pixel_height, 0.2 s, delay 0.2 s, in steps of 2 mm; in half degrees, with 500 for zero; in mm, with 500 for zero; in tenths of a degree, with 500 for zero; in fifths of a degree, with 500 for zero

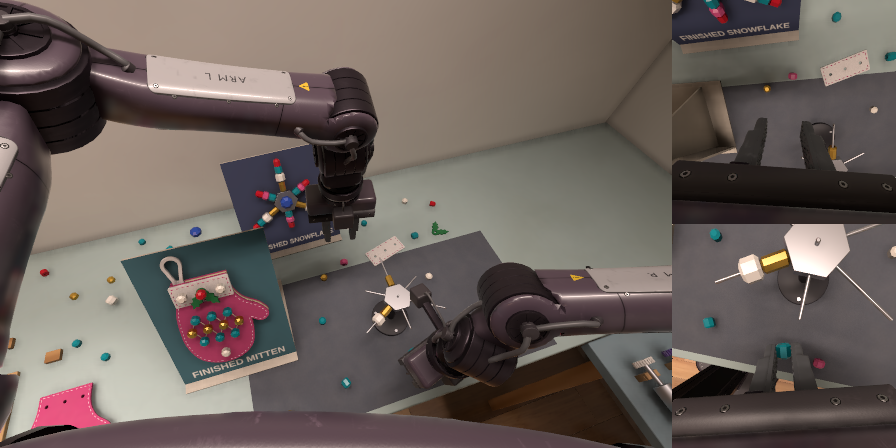R 141 613 151, -15 97 21, 83 0 56, 15. L 7 523 349, 0 100 0, 99 0 12, 36. Base. Head 2 54. Camera 1508, 0 82 58, 100 0 0

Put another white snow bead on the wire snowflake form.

R416339460500533499485 L279217498501521500500 B500500500
